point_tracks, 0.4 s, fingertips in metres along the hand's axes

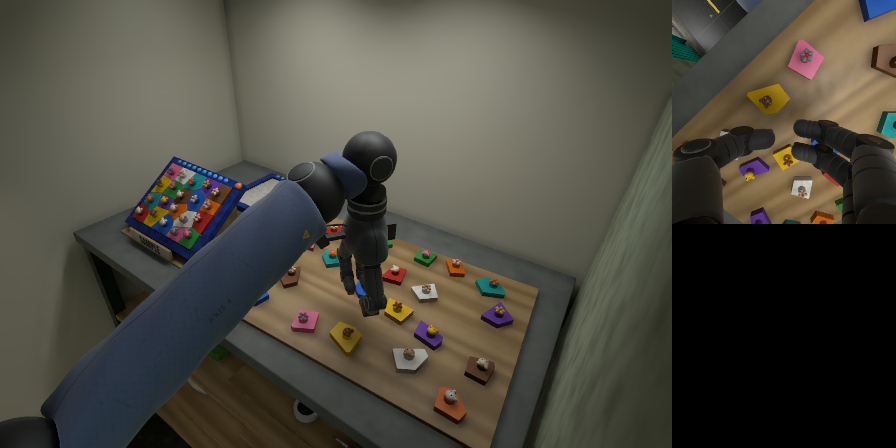R 45 130 696, -1 84 54, -24 -52 82, 19, tips 0 -22 159, 15 20 160, -15 20 160. Base. Camera 563, 2 -84 -54
0: (363.8, 241.0, 0.632)
1: (364.0, 304.1, 0.680)
2: (357.5, 289.1, 0.712)
3 thumb: (0.000, -0.022, 0.159)
4 index: (0.015, 0.020, 0.160)
5 middle: (-0.015, 0.020, 0.160)
base: (0.000, 0.000, 0.000)

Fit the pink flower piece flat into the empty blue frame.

0: (309.0, 241.9, 0.637)
1: (311.1, 304.7, 0.685)
2: (310.0, 289.2, 0.718)
